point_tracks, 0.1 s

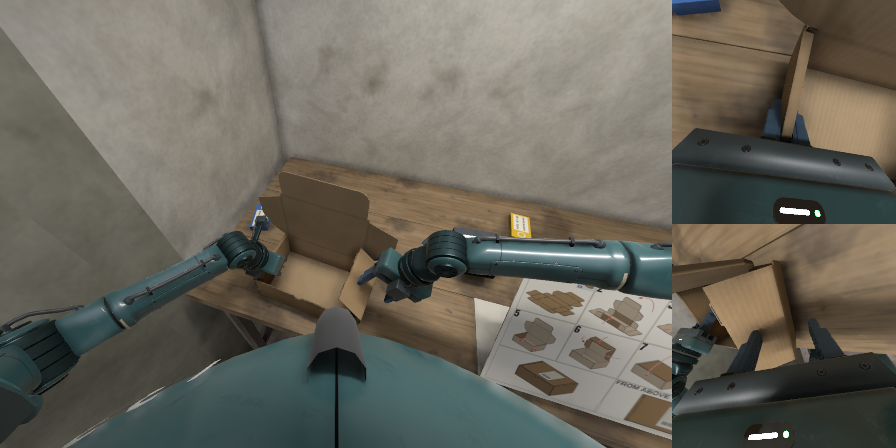R 90 146 575, -43 47 77, 82 57 11, 65. L -166 111 711, 17 28 94, 92 29 -25, 9. Base. Head 0 48. Camera 630, 0 -67 -74
0: (409.8, 270.4, 0.482)
1: (359.6, 277.6, 0.570)
2: (389.7, 297.8, 0.580)
10: (255.6, 256.1, 0.597)
11: (280.1, 264.7, 0.707)
12: (271.0, 261.2, 0.714)
base: (0.000, 0.000, 0.000)
head: (0.002, 0.837)

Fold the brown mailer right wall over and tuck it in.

0: (403.3, 270.2, 0.491)
1: (353.4, 275.8, 0.577)
2: (382.7, 296.3, 0.589)
10: (257.0, 258.5, 0.602)
11: (281.0, 266.7, 0.712)
12: (272.7, 263.5, 0.719)
head: (0.000, 0.837)
